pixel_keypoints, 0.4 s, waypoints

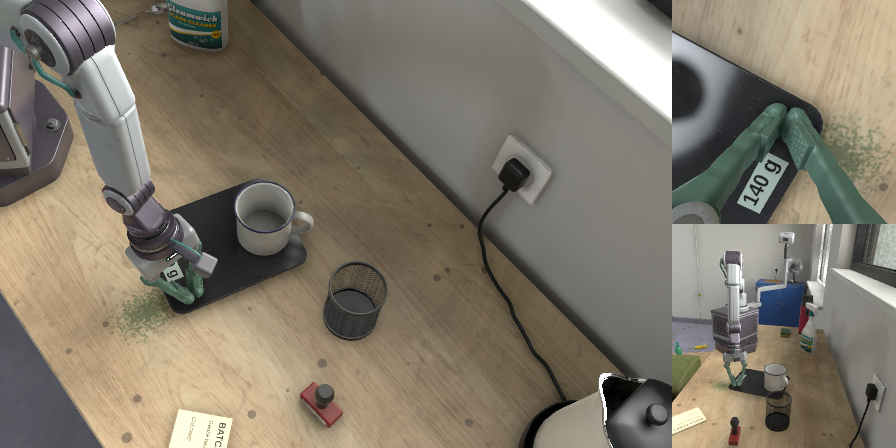R -211 95 1032, 18 62 76, -75 59 -31, 0. Camera 1889, 11 -50 -86

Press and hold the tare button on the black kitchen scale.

R323519497359589498348602498
